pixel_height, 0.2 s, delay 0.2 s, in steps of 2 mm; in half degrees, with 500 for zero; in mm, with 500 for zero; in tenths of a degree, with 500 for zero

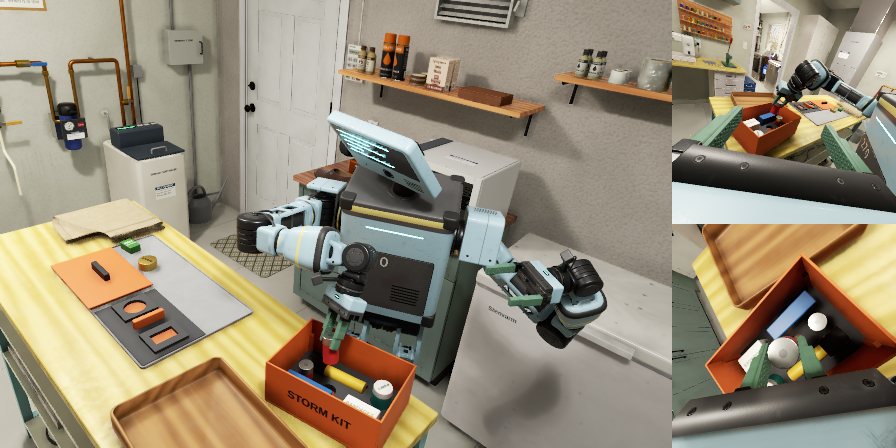R 52 738 846, -26 89 -39, -48 23 84, 36. L 443 587 904, -98 8 -16, -16 -4 99, 110. Base. Camera 1890, 4 45 89, 100 -9 0

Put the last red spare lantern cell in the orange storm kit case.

R328361544507499500490 L500284652 B500500500
